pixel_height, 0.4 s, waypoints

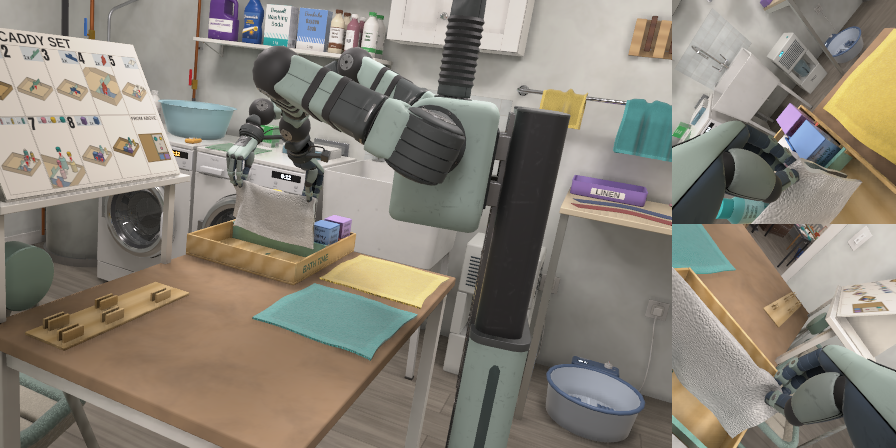R -209 304 1475, 0 100 0, -41 0 -91, 0, tips 15 36 103, 20 49 106, 4 48 105, -9 36 47. L -24 306 1393, 0 100 -1, -42 -1 -91, 0, tips 11 -37 102, 17 -48 105, 2 -48 104, -10 -44 103. Base. Camera 480, 3 25 97, 99 -12 0

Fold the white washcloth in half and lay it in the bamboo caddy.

R240183171t503531481i496481491m500482489r500500500 L310199168500500500500t506471481i500519490m501510496r499499499 B500500500
